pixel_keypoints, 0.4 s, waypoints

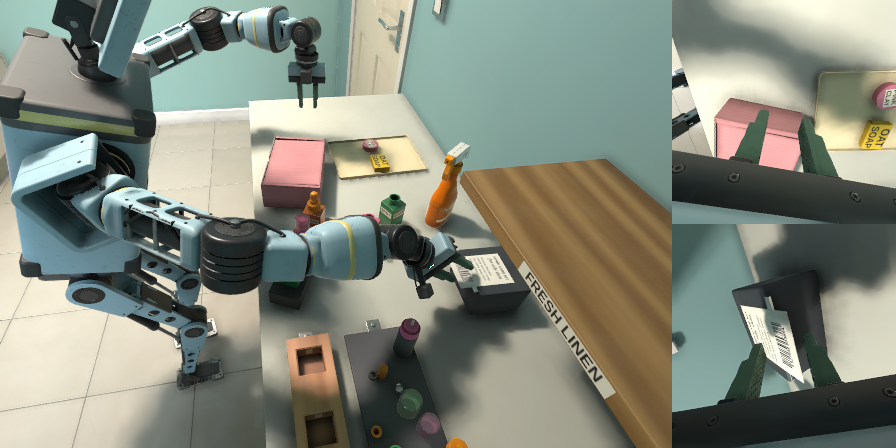R 276 106 810, 78 34 52, -61 60 52, 42. L -90 -388 1159, -2 75 66, 100 4 -1, 34. Base. Camera 735, 4 -70 -72

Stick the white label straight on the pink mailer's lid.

R590541492633555496617572487 L470261500 B500500500
